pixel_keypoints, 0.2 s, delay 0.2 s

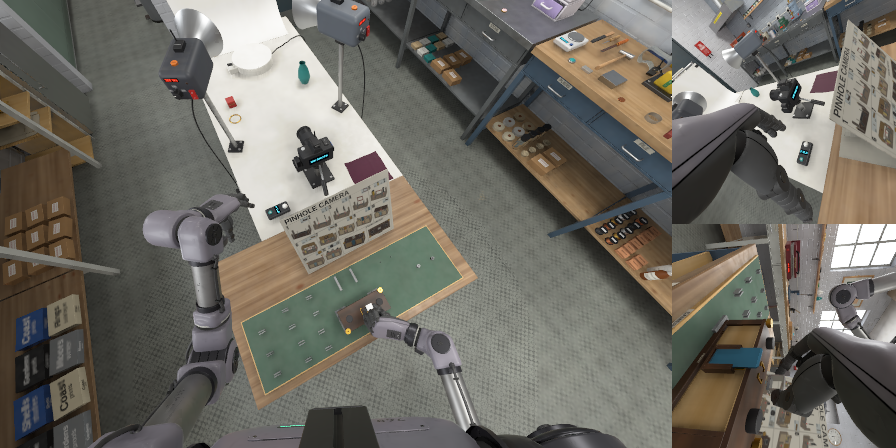R 115 286 752, -36 -44 82, -93 20 -30, 8, tips 14 30 124, 22 61 125, 5 45 62, -12 43 56, -28 40 51. L -286 -9 669, 0 36 93, -29 89 -34, 96, tips 15 12 123, 26 -105 124, 5 -106 125, -16 -106 122, -40 -102 103. Base. Head -3 69. Camera 939, 0 -36 -93

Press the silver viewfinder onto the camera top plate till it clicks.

R550677512532627499526631504t502512497i499489496m500500500r500499500l500500500 L385467500 B500500500
